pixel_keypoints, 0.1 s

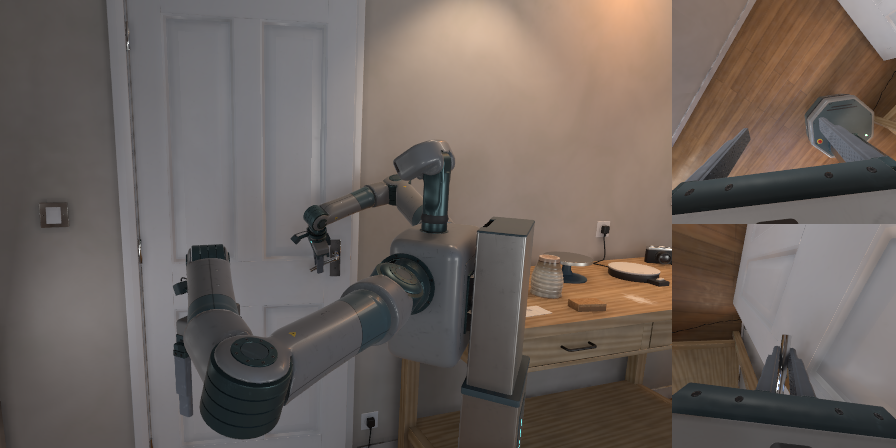R -64 166 1793, 1 72 69, -33 -65 69, 16. L -243 328 924, -2 98 18, 45 -15 88, 128. Camera 1476, 2 -98 -18

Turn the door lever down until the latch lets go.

R484529478482565480481560475 L374662500400723500349775500
